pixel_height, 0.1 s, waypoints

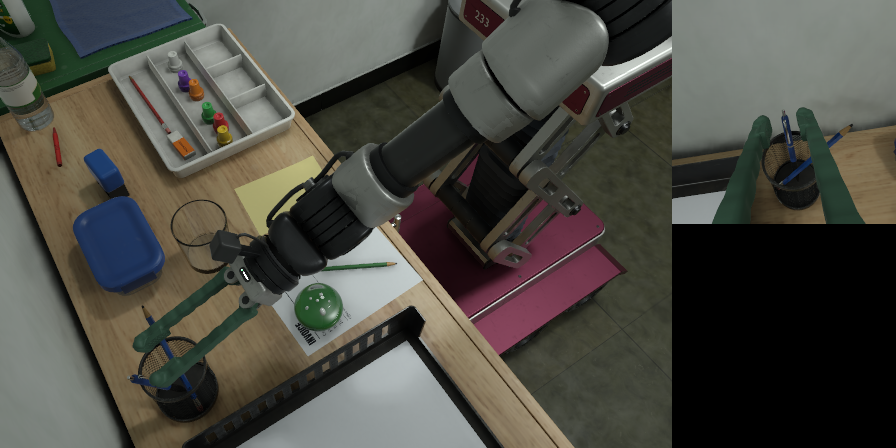R -203 648 241, -78 44 -46, -53 -6 84, 30. Camera 799, 0 84 55, 100 0 0

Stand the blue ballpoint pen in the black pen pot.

R177319210501500499555
